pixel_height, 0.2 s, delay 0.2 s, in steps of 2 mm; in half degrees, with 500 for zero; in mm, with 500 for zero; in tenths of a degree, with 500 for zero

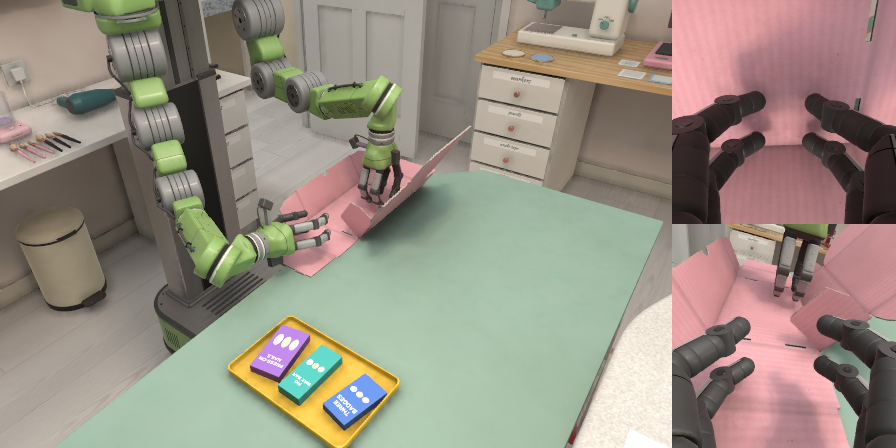R -69 661 963, 68 17 71, 73 -28 -63, 50, tips 18 -33 147, 18 33 147, -18 33 146, -18 -33 146. L 88 690 1121, 0 100 0, 65 0 76, 29, tips 18 23 146, 18 -22 147, -18 -23 147, -18 24 147. Base. Camera 1517, -2 57 82, 100 3 0

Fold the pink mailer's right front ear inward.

R283219429463490465499t500500500i500500500m500500500r500500500 L381194407500494500501i500499499m500500500r500500500 B500500500
